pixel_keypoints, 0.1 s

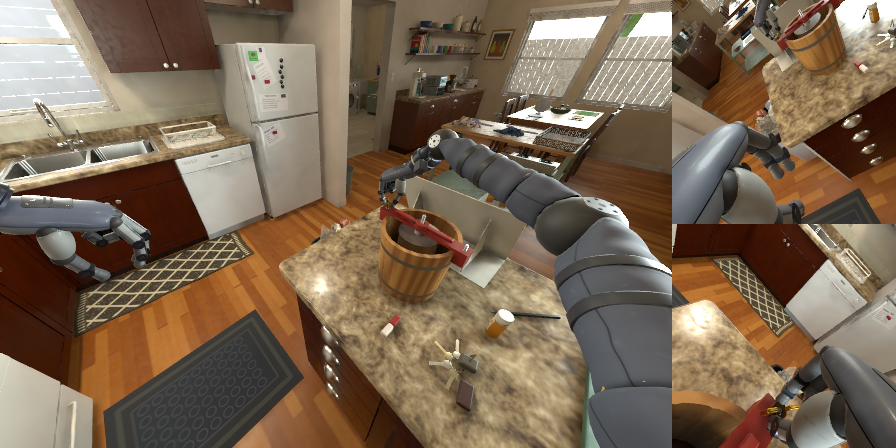R 165 -68 703, -1 79 61, -84 -34 42, 4, tips 15 33 125, 15 60 126, 7 45 63, -10 43 56, -22 41 51. L -343 66 355, 0 79 61, -70 44 -56, 30, tips 15 -24 124, 24 -69 125, 6 -69 125, -10 -40 66, -21 -39 59. Base. Camera 1513, 0 -79 -61

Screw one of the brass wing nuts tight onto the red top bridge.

R557413502553468503549466501t501514496i502487496m500500501r500500500l500500500 L229464501266572505301549497t500499500m499500499r500500500l500500500 B500500500
